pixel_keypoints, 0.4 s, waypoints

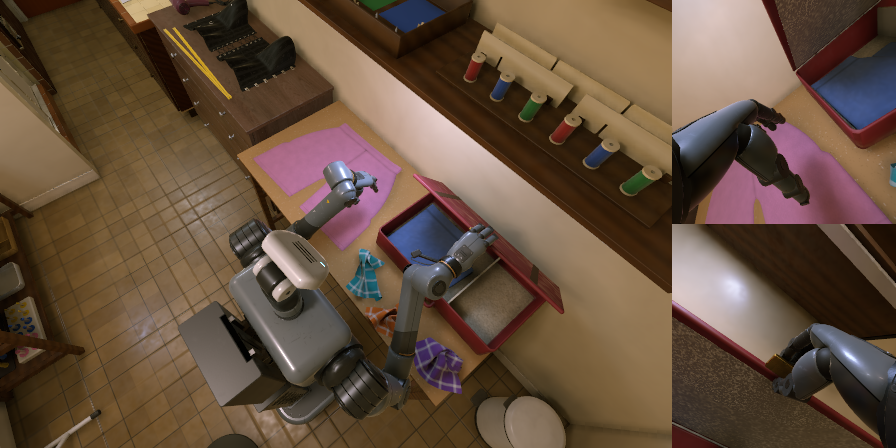R 413 32 941, 67 -22 71, 42 -68 -60, 17, tips 16 30 124, 25 64 125, 6 64 124, -14 63 121. L 94 -102 1186, -1 47 88, -79 54 -30, 96, tips 17 13 122, 29 -106 123, 6 -107 125, -18 -107 121. Base. Camera 1218, 0 -47 -88

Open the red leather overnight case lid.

R650494466658491474665481482t501502499i500500500m500499500r500500500 L528427501513469500537445500 B500500500
